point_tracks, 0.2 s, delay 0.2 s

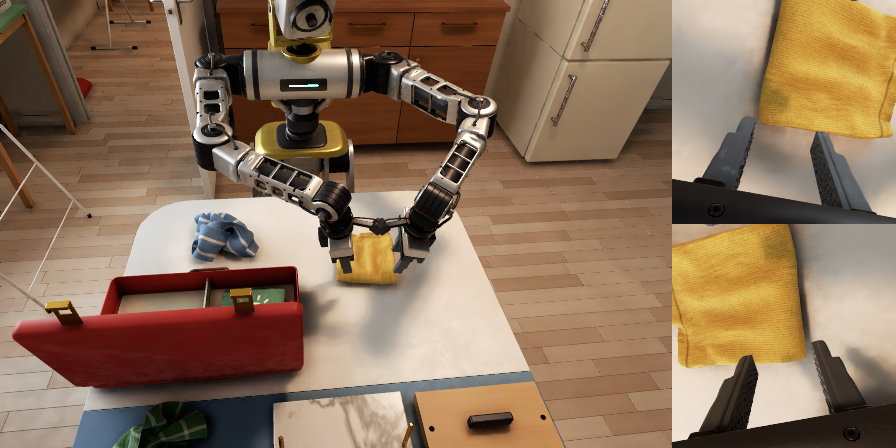R 23 78 1022, 15 58 80, 5 80 -60, 46. L 142 78 1028, -22 58 78, 2 -80 60, 47. Base. Camera 841, 3 -73 -68
0: (337.5, 226.8, 0.927)
1: (344.3, 245.1, 1.042)
2: (346.3, 269.8, 1.003)
10: (415.9, 227.2, 0.934)
11: (395.9, 244.9, 1.048)
12: (397.8, 269.8, 1.008)
base: (0.000, 0.000, 0.000)

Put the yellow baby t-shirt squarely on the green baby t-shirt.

0: (338.1, 240.0, 0.956)
1: (344.7, 255.5, 1.073)
2: (346.4, 280.1, 1.034)
10: (410.7, 240.3, 0.963)
11: (392.1, 255.7, 1.078)
12: (393.5, 280.3, 1.038)
